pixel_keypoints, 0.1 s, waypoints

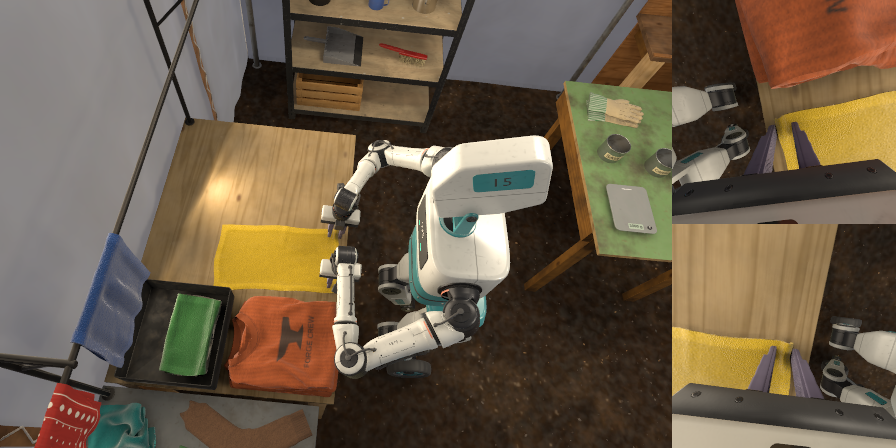R -3 37 1655, -13 44 89, 99 14 8, 28. L -4 212 1566, -13 44 89, -99 -14 -7, 29. Base. Camera 2304, 6 -45 -89

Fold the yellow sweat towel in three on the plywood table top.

R502491501493512501503515500 L501572501492589501503590501 B500500500
